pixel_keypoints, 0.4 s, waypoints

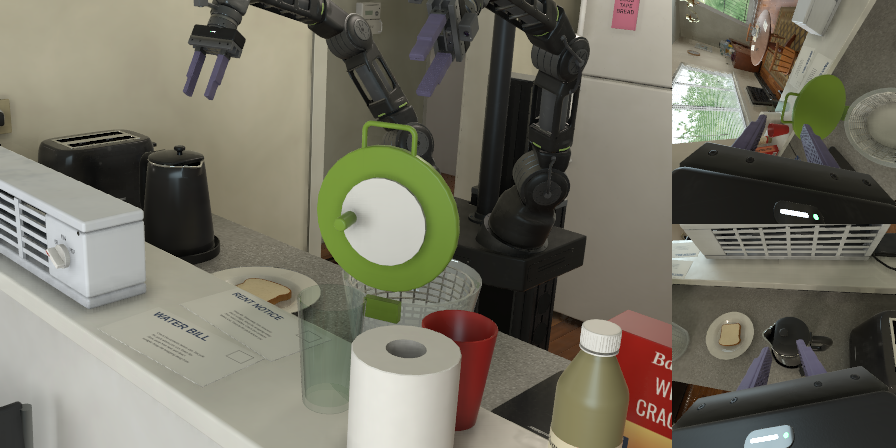R -294 -285 1843, -29 94 -18, -89 -20 41, 44. L 135 -237 1330, -41 73 -54, 22 66 72, 60. Camera 1591, 4 -95 -32

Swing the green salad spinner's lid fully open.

done
